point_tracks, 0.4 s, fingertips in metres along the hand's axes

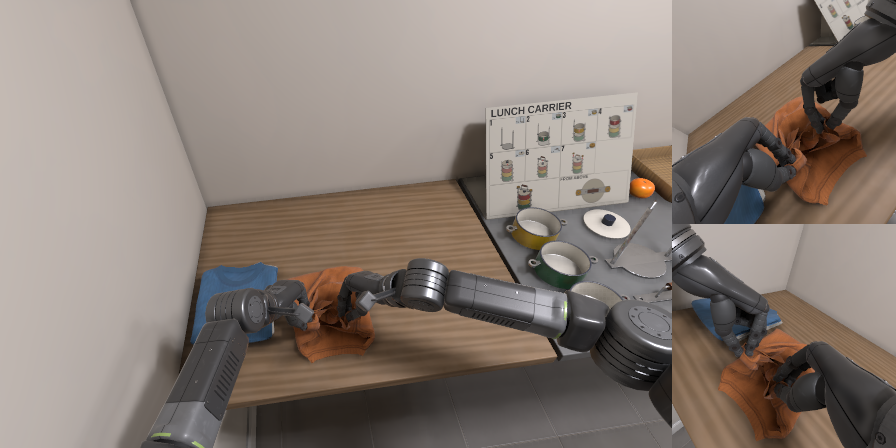R 26 187 800, -28 77 57, -50 -62 60, 0, tips 16 43 123, 24 55 126, 6 52 125, -10 43 56, -22 42 51. L -66 195 796, 28 69 67, -21 72 -66, 0, tips 15 -34 125, 23 -49 125, 9 -51 126, -11 -43 56, -22 -42 51. Base. Camera 764, -4 -72 -69
0: (366.8, 273.1, 0.731)
1: (350.2, 317.3, 0.794)
2: (345.1, 309.9, 0.806)
3 thumb: (0.016, 0.043, 0.123)
4 index: (0.024, 0.055, 0.126)
5 middle: (0.006, 0.052, 0.125)
6 ring: (-0.010, 0.043, 0.056)
7 little: (-0.022, 0.042, 0.051)
10: (281.7, 283.9, 0.715)
11: (301.9, 322.2, 0.789)
12: (304.4, 313.5, 0.803)
13 thumb: (0.015, -0.034, 0.125)
14 index: (0.023, -0.049, 0.125)
15 middle: (0.009, -0.051, 0.126)
16 ring: (-0.011, -0.043, 0.056)
17 little: (-0.022, -0.042, 0.051)
base: (0.000, 0.000, 0.000)

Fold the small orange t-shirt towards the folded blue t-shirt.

0: (366.4, 272.2, 0.732)
1: (349.8, 316.5, 0.794)
2: (344.7, 309.0, 0.807)
3 thumb: (0.017, 0.058, 0.117)
4 index: (0.022, 0.045, 0.122)
5 middle: (0.005, 0.044, 0.121)
6 ring: (-0.011, 0.044, 0.056)
7 little: (-0.021, 0.041, 0.052)
10: (281.9, 283.4, 0.716)
11: (302.0, 321.6, 0.790)
12: (304.5, 313.1, 0.803)
13 thumb: (0.017, -0.059, 0.116)
14 index: (0.020, -0.038, 0.121)
15 middle: (0.006, -0.040, 0.120)
16 ring: (-0.010, -0.043, 0.055)
